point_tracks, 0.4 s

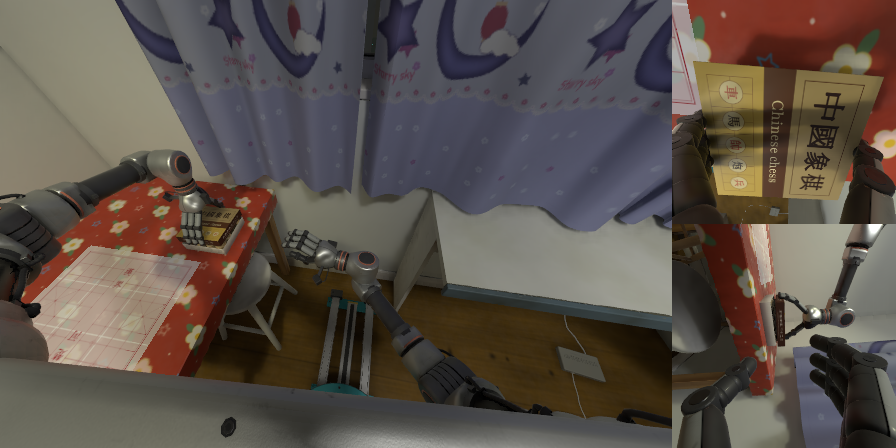R -138 73 701, -95 -23 20, 0 -65 -76, 61, tips 0 -41 145, 23 37 147, 0 37 147, -23 37 147. L -438 -1 779, 5 69 72, 17 -72 68, 126, tips 0 84 140, 23 -83 140, 0 -83 140, -23 -84 140. Base. Head 5 50. Camera 651, 0 -64 -77
0: (327.3, 256.0, 0.678)
1: (293.0, 253.2, 0.732)
2: (289.0, 238.6, 0.671)
3: (0.000, -0.041, 0.145)
4: (0.023, 0.037, 0.147)
5: (0.000, 0.037, 0.147)
6: (-0.023, 0.037, 0.147)
10: (191.4, 195.8, 0.693)
11: (219.7, 208.5, 0.829)
12: (196.7, 238.7, 0.730)
13: (0.000, 0.084, 0.140)
14: (0.023, -0.083, 0.140)
15: (0.000, -0.083, 0.140)
16: (-0.023, -0.084, 0.140)
base: (0.000, 0.000, 0.000)
head: (0.086, 0.871)

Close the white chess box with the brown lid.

3: (0.000, -0.040, 0.145)
4: (0.023, 0.038, 0.146)
5: (0.000, 0.038, 0.146)
6: (-0.023, 0.038, 0.146)
10: (192.2, 197.9, 0.692)
11: (220.5, 210.0, 0.828)
12: (197.7, 240.6, 0.731)
13: (0.000, 0.049, 0.150)
14: (0.023, -0.066, 0.147)
15: (0.000, -0.066, 0.147)
16: (-0.023, -0.066, 0.147)
head: (0.084, 0.872)
